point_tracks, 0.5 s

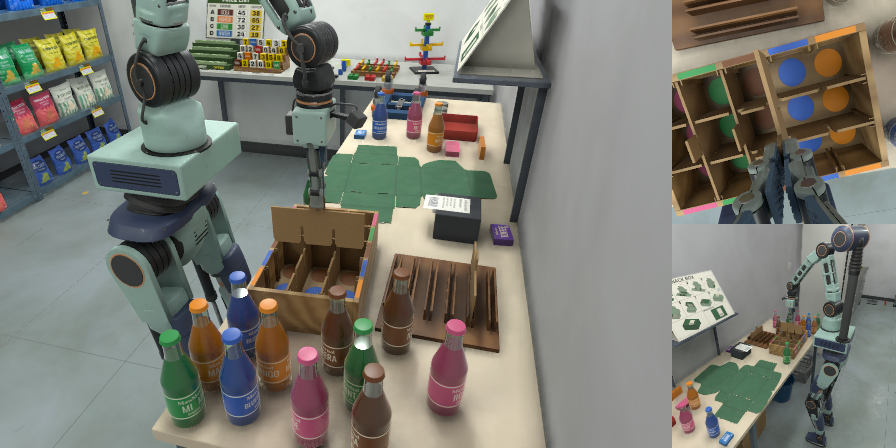R -36 -52 916, 1 86 51, -18 50 -85, 3. Base. Camera 655, 0 -86 -52
0: (314.7, 136.9, 0.854)
1: (317.7, 193.3, 0.925)
2: (315.2, 198.7, 0.906)
base: (0.000, 0.000, 0.000)

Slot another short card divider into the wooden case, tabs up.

0: (314.3, 143.0, 0.860)
1: (317.2, 198.9, 0.930)
2: (314.9, 203.7, 0.913)
